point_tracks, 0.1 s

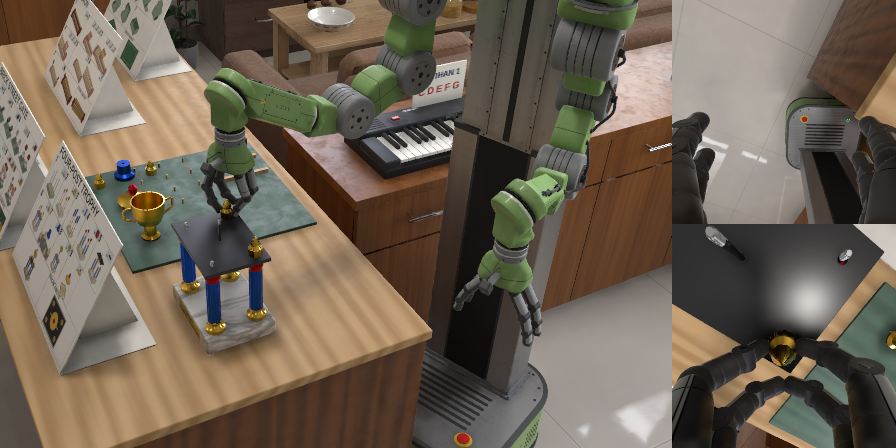R -216 -39 1742, -5 83 55, -89 -29 35, 21, tips 18 -19 146, 18 17 146, -18 6 142, -18 -6 142. L 303 175 1589, -4 81 58, -78 -39 49, 126, tips 18 74 147, 18 -74 147, -18 -74 147, -18 74 147. Base. Camera 1956, 4 -82 -58
0: (229.3, 152.9, 1.676)
1: (238.5, 206.8, 1.735)
2: (221.7, 201.3, 1.749)
3: (0.018, -0.019, 0.146)
4: (0.018, 0.017, 0.146)
5: (-0.018, 0.006, 0.142)
6: (-0.018, -0.006, 0.142)
10: (505.9, 265.9, 1.520)
11: (462.8, 299.2, 1.625)
12: (530.6, 333.6, 1.553)
13: (0.018, 0.074, 0.147)
14: (0.018, -0.074, 0.147)
15: (-0.018, -0.074, 0.147)
16: (-0.018, 0.074, 0.147)
base: (0.000, 0.000, 0.000)

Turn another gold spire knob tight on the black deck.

0: (229.8, 152.9, 1.676)
1: (235.8, 205.9, 1.737)
2: (225.4, 202.1, 1.747)
3: (0.019, -0.004, 0.141)
4: (0.018, -0.002, 0.138)
5: (-0.018, -0.002, 0.139)
6: (-0.018, 0.002, 0.139)
10: (506.0, 266.1, 1.519)
11: (462.8, 299.4, 1.625)
12: (530.6, 333.8, 1.553)
